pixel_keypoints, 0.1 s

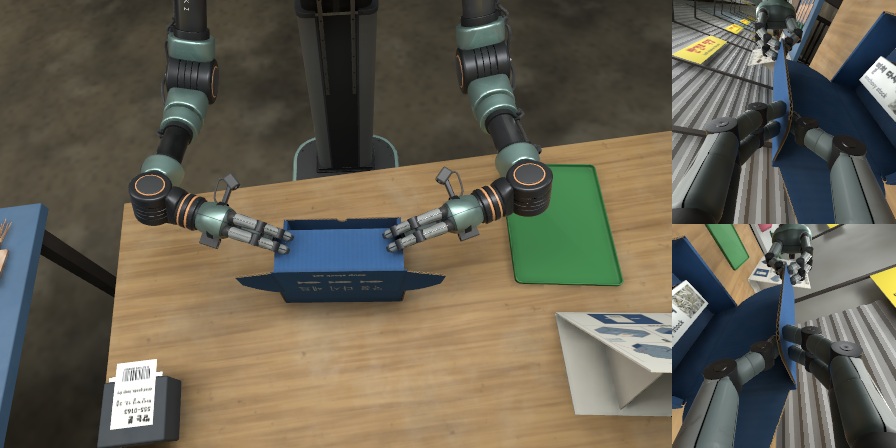R -90 31 751, 95 31 -2, 1 -11 -99, 0, tips 0 -7 145, 12 5 145, -12 10 147. L 97 27 742, -93 36 7, 11 11 99, 0, tips 0 8 145, 12 -5 145, -12 -9 147. Base. Camera 922, -5 -44 -90

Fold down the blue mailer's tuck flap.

R380493500447526501445525501t500515492i500492497m500486494 L624484501557523501557523501t500485492i500507497m500517492 B500500500
